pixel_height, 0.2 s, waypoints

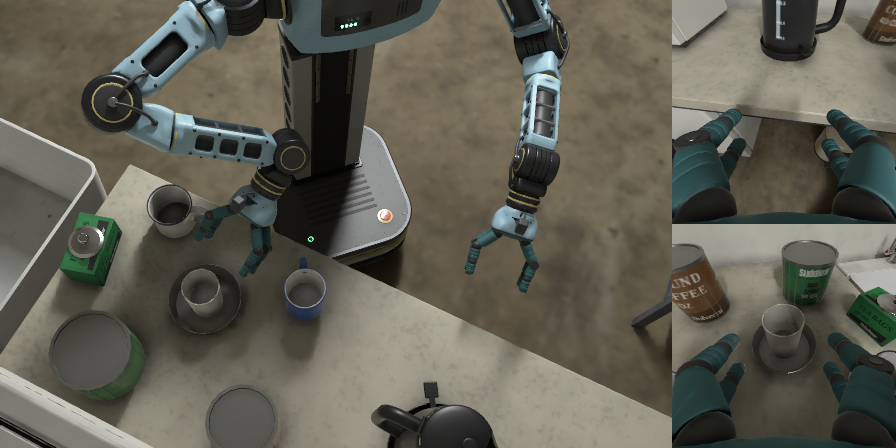R -157 1224 452, -51 57 -64, -78 -1 62, 92, tips 18 -54 131, 19 54 131, -19 54 131, -19 -54 131. L 355 1275 430, -27 55 -79, -95 0 32, 88, tips 19 52 131, 19 -52 131, -19 -52 131, -19 52 131. Camera 1354, 3 92 38, 100 -4 0

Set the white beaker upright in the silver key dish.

done
